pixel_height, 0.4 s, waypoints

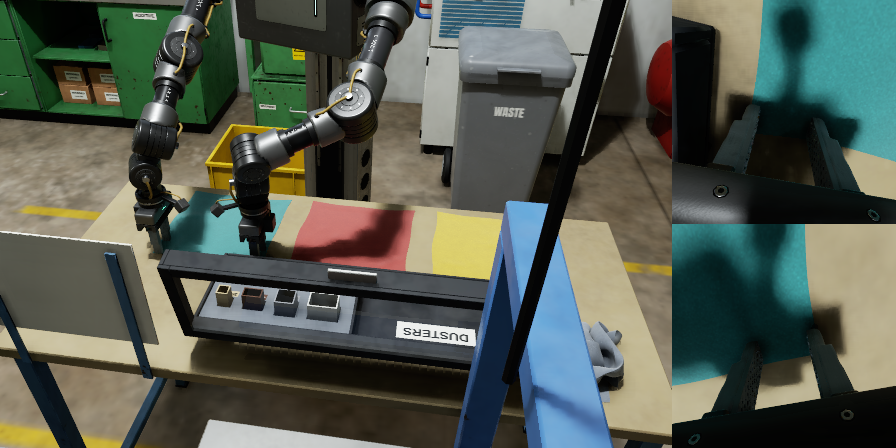R -432 870 1100, 0 100 0, -16 0 -99, 39. L -188 870 1058, 0 100 0, 15 0 99, 42. Base. Camera 884, 0 60 80, 100 0 0

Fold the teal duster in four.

R162242010500500500501 L258252011500500500497 B500500499
